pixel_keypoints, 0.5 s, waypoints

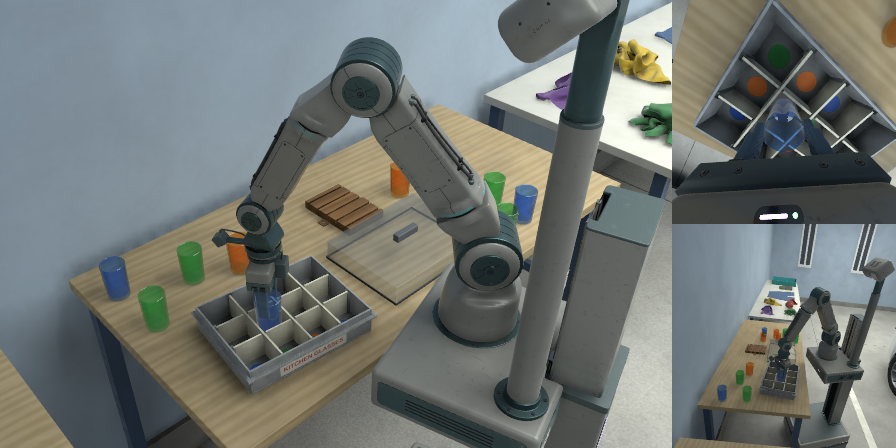R -137 156 1439, 1 81 59, 16 -58 80, 55. Base. Camera 1076, -1 -81 -59

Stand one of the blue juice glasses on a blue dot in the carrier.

R429556508429641510436607506 B500500500
